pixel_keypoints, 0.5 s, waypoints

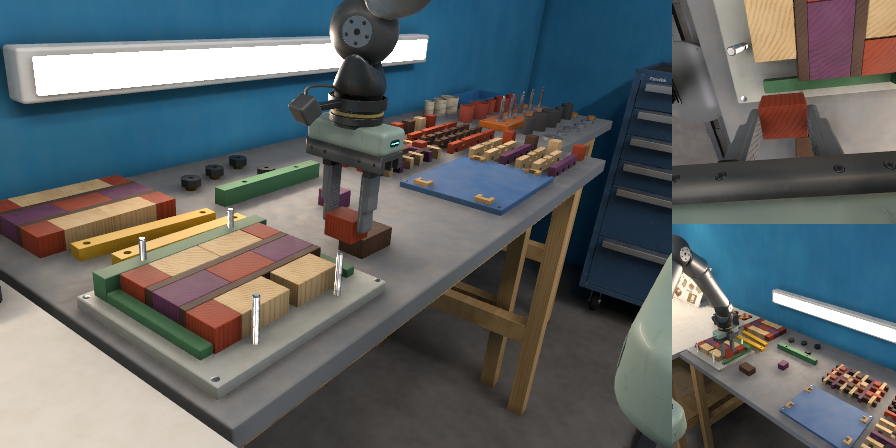R 14 -10 720, -8 92 38, -79 -29 54, 42. Base. Camera 351, 7 -92 -38

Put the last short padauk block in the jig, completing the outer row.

R517364457526519462491500456
